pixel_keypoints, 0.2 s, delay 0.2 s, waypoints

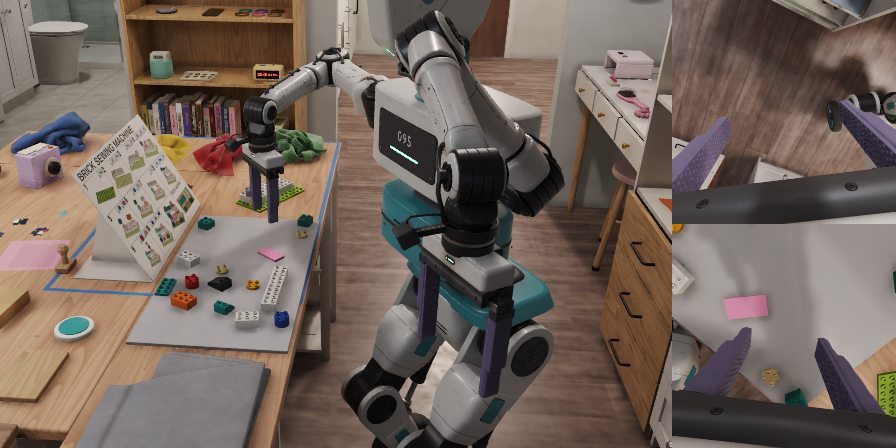R -176 -32 1738, 0 89 46, -53 -39 75, 76. L 159 174 927, -1 89 45, -45 -41 80, 128. Base. Camera 861, 1 -89 -45

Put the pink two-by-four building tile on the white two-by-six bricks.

R432441479446519483420500476 B500500500
